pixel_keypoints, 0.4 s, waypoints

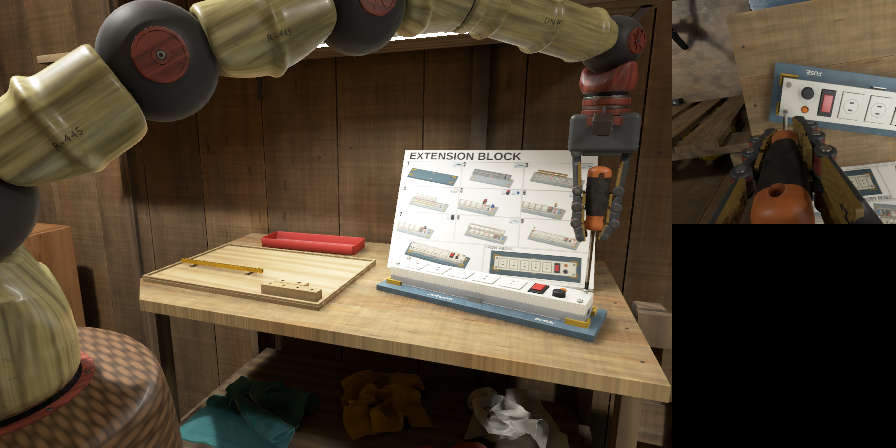R 415 6 731, 3 98 21, -88 -8 47, 26. Base. Camera 1130, -2 -98 -21

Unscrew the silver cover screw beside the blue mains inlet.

R758394504755504525747507484 B500500500
